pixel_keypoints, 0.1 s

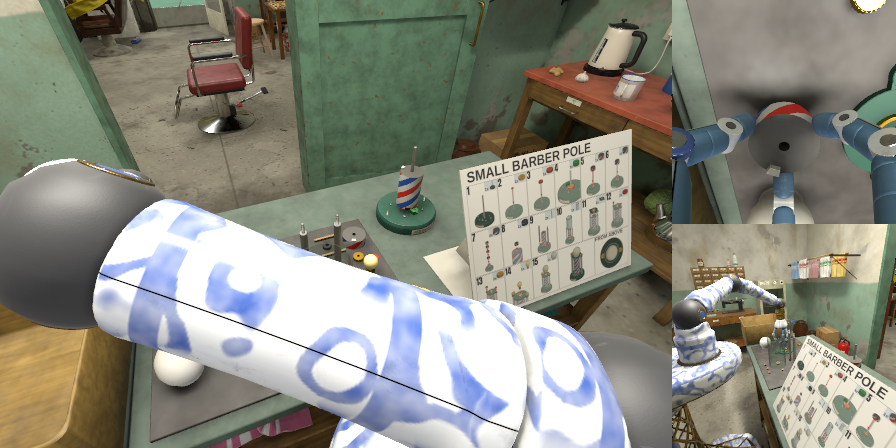R -295 145 651, 1 74 67, 98 13 -17, 51, tips 0 -33 146, 29 16 146, -29 17 146. Base. Camera 589, -1 -75 -66

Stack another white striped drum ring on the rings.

R344515489352577492377587489t500508498i488494497m510494496 B500500500
